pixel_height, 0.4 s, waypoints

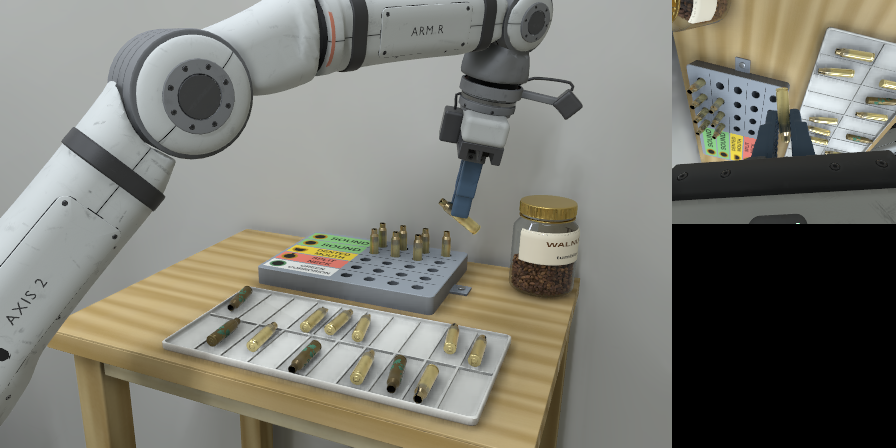R 153 200 743, -15 98 15, -14 13 -98, 12. Camera 355, 0 29 96, 100 0 0

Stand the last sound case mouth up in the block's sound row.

R454215120518536536497
